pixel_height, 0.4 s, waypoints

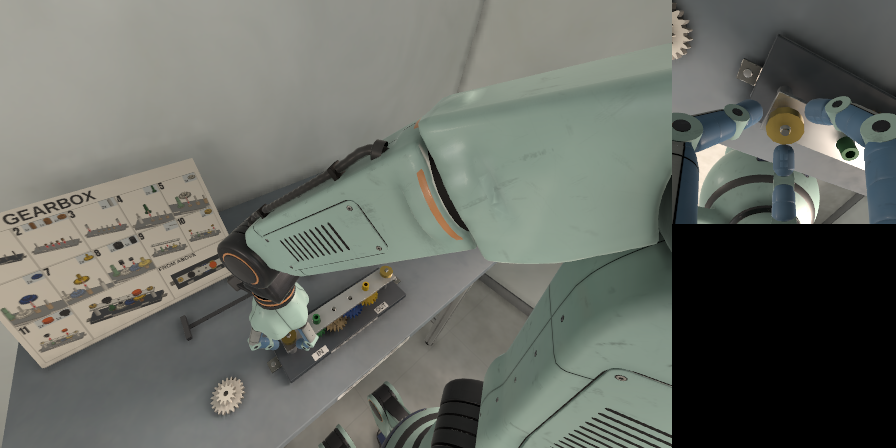R -90 484 202, 0 100 0, 84 1 54, 38, tips 0 -27 147, 24 13 147, -23 13 146. Base. Camera 569, 0 69 72, 100 0 0

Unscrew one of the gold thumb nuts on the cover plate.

R287334085500590500487t500507500i493496500m506497501 B499500500
